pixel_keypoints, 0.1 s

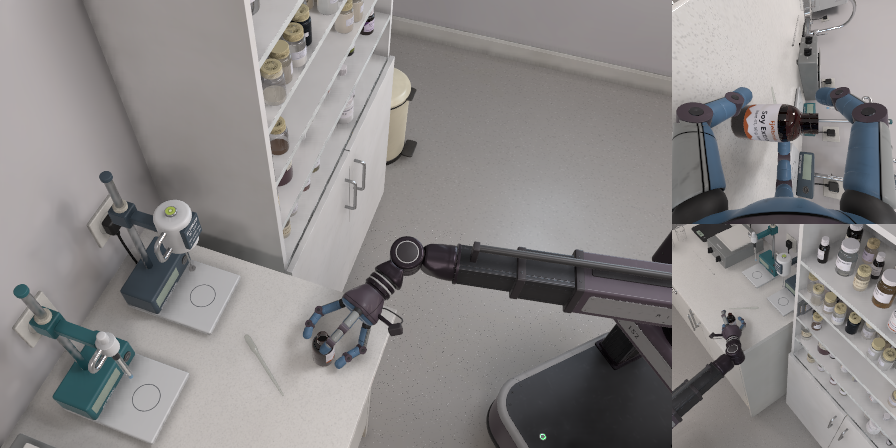R -21 243 1255, -67 72 -18, -61 -67 -41, 80, tips 0 -48 147, 42 24 147, -42 24 146. Camera 2139, -1 -57 -82

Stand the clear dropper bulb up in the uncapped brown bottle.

R528606484505698485472649483t500500500i500500500m500500500
